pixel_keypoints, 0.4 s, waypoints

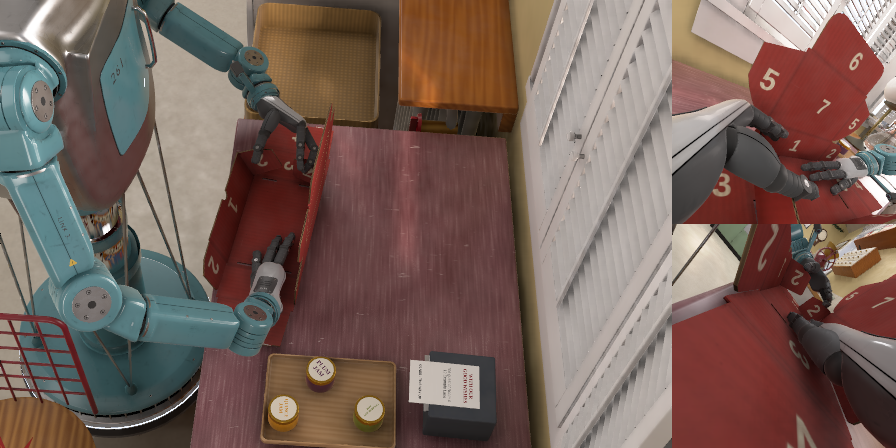R -110 128 1752, 16 29 94, 18 -95 27, 29, tips 55 104 74, 27 144 96, 4 154 102. L -107 -120 1779, -18 92 -36, -98 -15 10, 74, tips 20 -5 127, 20 -91 128, 6 -97 126. Base. Camera 2224, 6 -58 -81

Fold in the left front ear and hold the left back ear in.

R425580508437626505442593506t495498506i505489511m500499502 L457325503423403503468412502t495495500i500500499m498503500
